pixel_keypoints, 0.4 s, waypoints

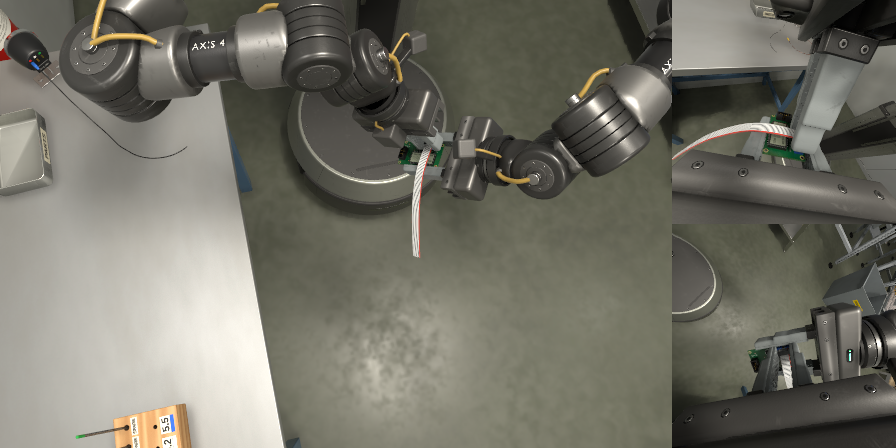R 136 -123 798, 56 29 78, 77 17 -62, 16. L 126 -107 834, -71 -14 69, 31 -94 13, 39. Camera 961, 0 -28 -96

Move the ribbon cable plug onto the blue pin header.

R552321503576374507605378499 L650404503585374502576419503
